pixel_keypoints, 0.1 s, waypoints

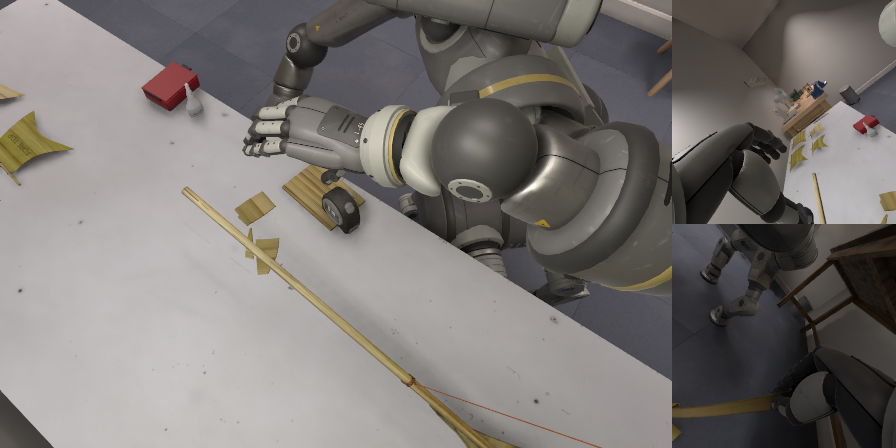R -93 18 1266, -3 66 75, 68 56 -47, 0, tips 13 34 103, 18 43 105, 3 42 105, -10 38 102, -23 40 92. L -39 -72 468, -42 26 87, 80 56 22, 66, tips 12 0 104, 18 -79 105, 4 -78 106, -11 -79 102, -23 -80 90. Camera 1466, 1 -49 -87

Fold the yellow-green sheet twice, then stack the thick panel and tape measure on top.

R470469489464505494468514494t502530483i498474482m501484489r500500500l500500500 L512305498496432499424354498i500500500m500500500r500500500l500500500
